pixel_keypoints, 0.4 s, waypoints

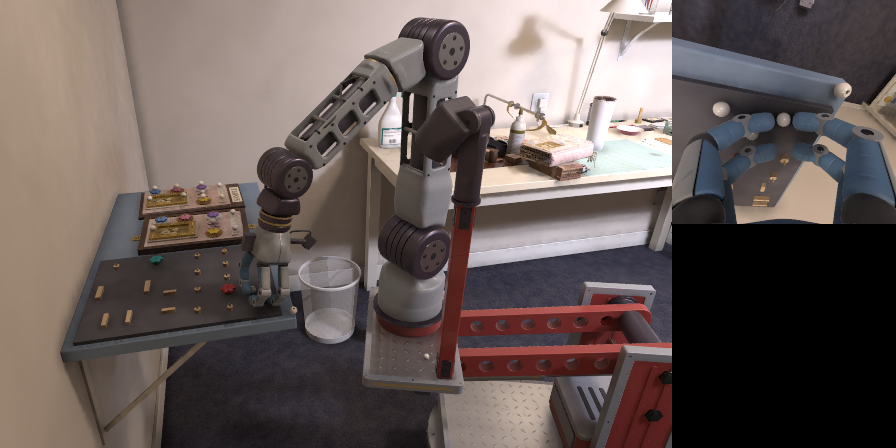R -147 143 952, -23 92 31, 48 38 -79, 17, tips 19 -16 130, 18 17 130, -18 16 131, -18 -16 130. Base. Camera 1382, 0 -90 -44

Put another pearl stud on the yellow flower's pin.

R435526501420606497426617504t500505500i500495500m500495500r500505500 B500500500
